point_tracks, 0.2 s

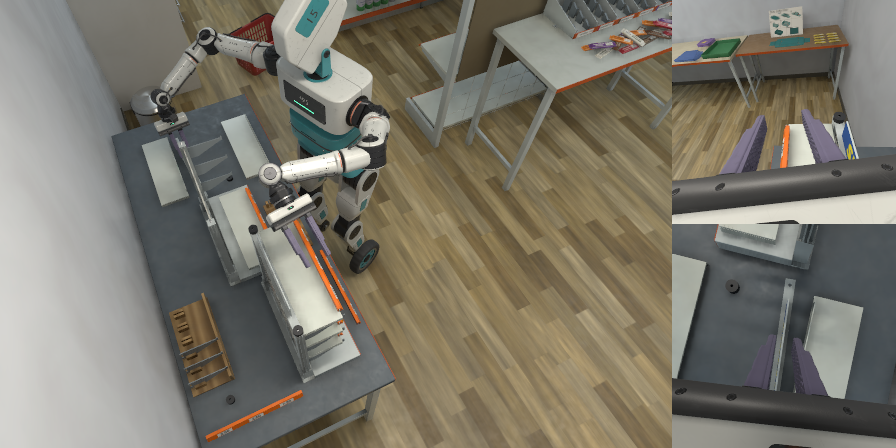R -652 -306 2073, 18 76 63, -87 42 -26, 25. L -53 92 1316, 50 87 0, -83 48 -30, 54. Base. Camera 1709, -1 -54 -84
0: (173.0, 127.5, 1.998)
1: (188.7, 150.0, 2.079)
2: (178.9, 154.0, 2.067)
10: (293.9, 218.5, 1.316)
11: (304.3, 263.2, 1.305)
12: (327.0, 249.8, 1.327)
base: (0.000, 0.000, 0.000)

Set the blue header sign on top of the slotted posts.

0: (174.9, 131.7, 2.021)
1: (190.4, 153.8, 2.103)
2: (180.6, 157.8, 2.091)
10: (294.0, 218.4, 1.316)
11: (304.3, 263.1, 1.304)
12: (327.0, 249.8, 1.326)
